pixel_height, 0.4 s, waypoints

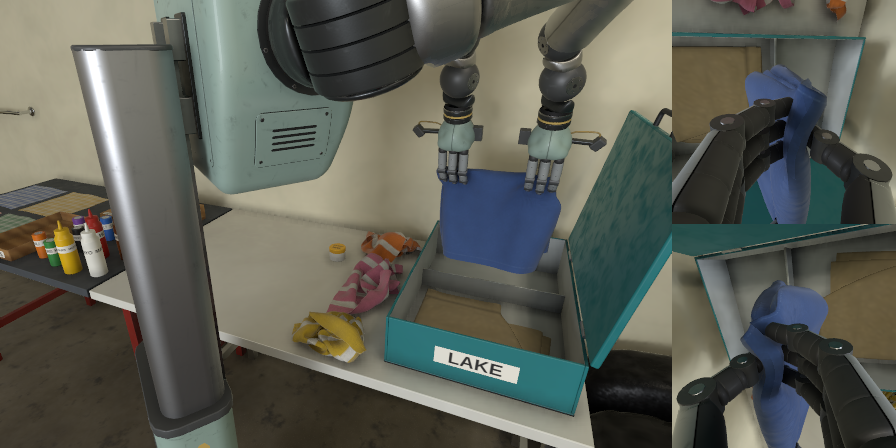R 442 293 849, 12 96 24, -43 27 -86, 6, tips 0 -21 144, 23 -6 144, 0 2 147, -23 -1 145. L 278 293 928, 13 96 24, 44 -28 86, 8, tips 0 23 144, 23 1 146, 0 -3 147, -23 -1 146. Base. Camera 648, 0 41 91, 100 1 0

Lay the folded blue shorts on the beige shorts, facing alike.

R534200301499495501494t500518492i500494497m500486493r500491495 L455190302499495501492t500478491i500509495m500514493r500509495 B500500500
